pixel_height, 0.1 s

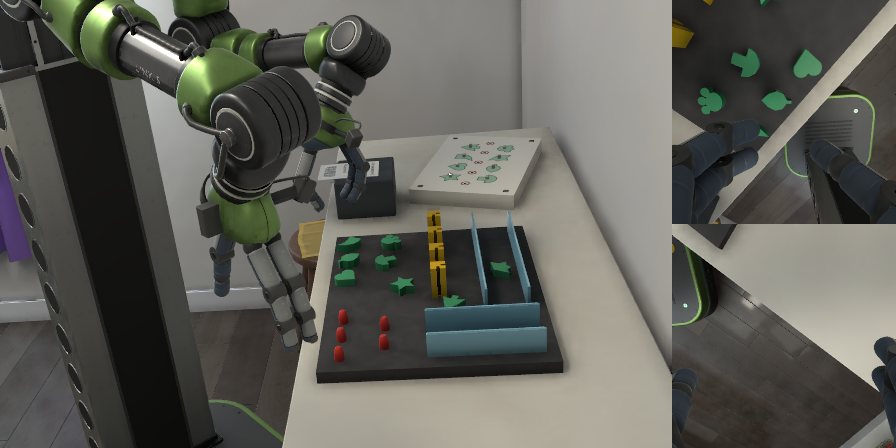R -130 442 755, 0 100 0, 63 0 -78, 126, tips 0 -75 146, 12 74 147, -12 74 147. L -58 515 1200, 0 100 0, -87 0 -50, 37, tips 0 28 145, 12 -26 147, -12 -26 147. Base. Camera 656, -4 42 90, 99 11 0

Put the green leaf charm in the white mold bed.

R258306214500500500500 L334197138500500500501t500500500i500500500m500500500
